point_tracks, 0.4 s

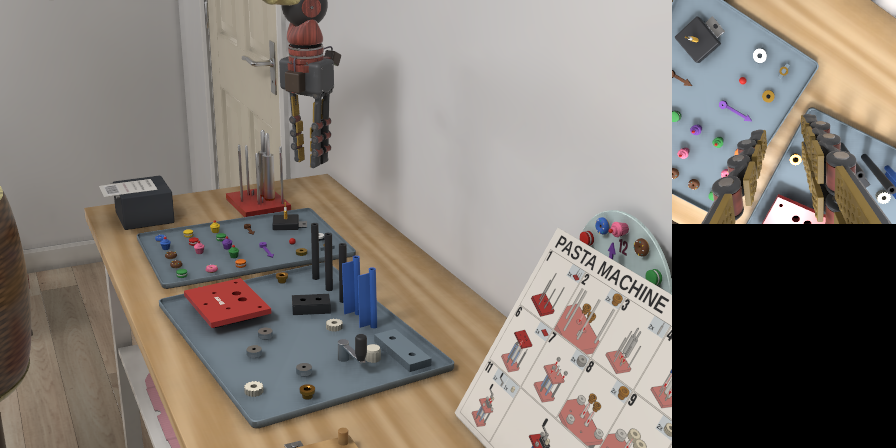R -51 -135 1749, 2 92 40, 83 21 -52, 32. Base. Camera 745, -1 -93 -37
0: (306.2, 89.5, 1.702)
1: (296.9, 149.2, 1.763)
2: (319.6, 153.8, 1.736)
base: (0.000, 0.000, 0.000)

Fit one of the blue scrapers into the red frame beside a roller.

0: (323.1, 109.2, 1.615)
1: (316.0, 170.4, 1.681)
2: (334.8, 177.5, 1.644)
